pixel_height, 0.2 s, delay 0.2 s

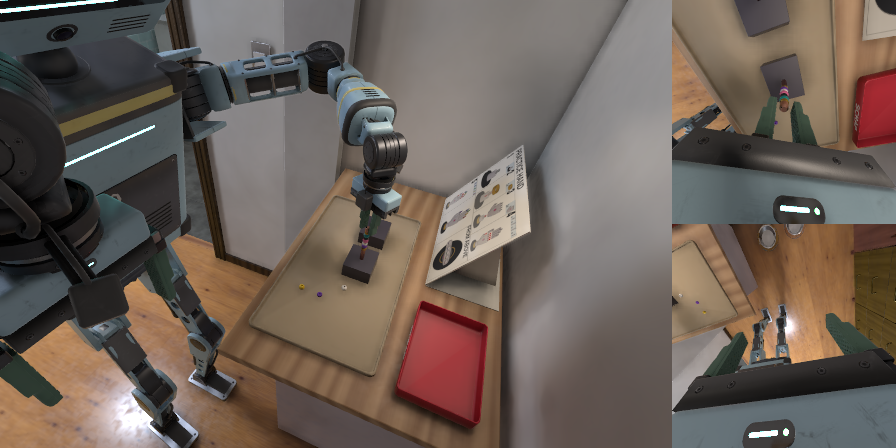R -181 307 170, 0 100 0, -46 0 -89, 110. L 131 548 613, 0 100 0, 63 0 -77, 21. Base. Camera 710, 6 66 74, 100 -9 0

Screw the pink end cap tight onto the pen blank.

R111332402 L367226161500393500486 B500500500
